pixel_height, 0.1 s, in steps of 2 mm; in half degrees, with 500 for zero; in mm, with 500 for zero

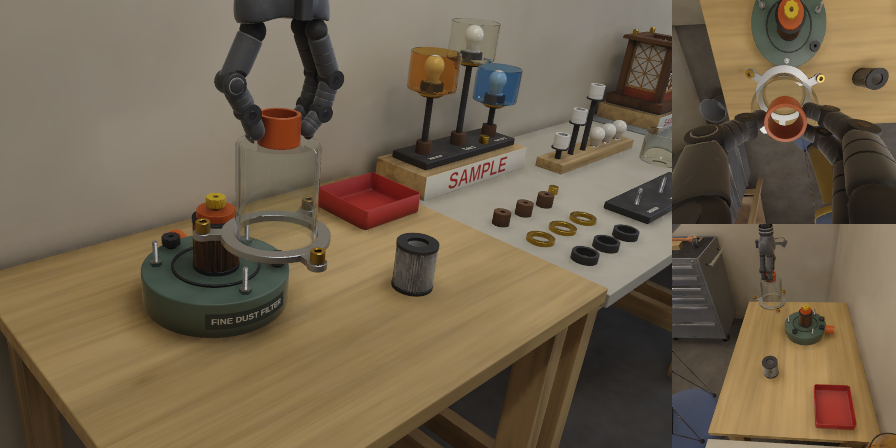R -52 222 744, 1 100 0, 81 -1 59, 42, tips 0 -33 176, 15 33 178, -15 30 177. Camera 1345, 3 43 90, 100 -7 0

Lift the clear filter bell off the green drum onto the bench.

R295166540499500499485t500524492i500479494m500483495
